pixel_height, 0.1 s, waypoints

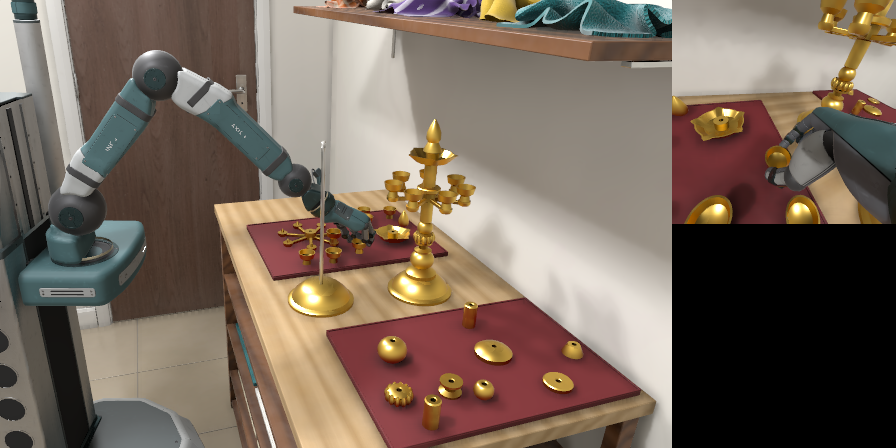R 71 561 1239, 22 87 45, 91 -1 -42, 20, tips 15 23 124, 15 71 125, 6 44 66. Base. Camera 619, 1 39 92, 100 -3 0

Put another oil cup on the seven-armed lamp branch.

R346230078499501500485t501509498i501490498m500500499 B500500500
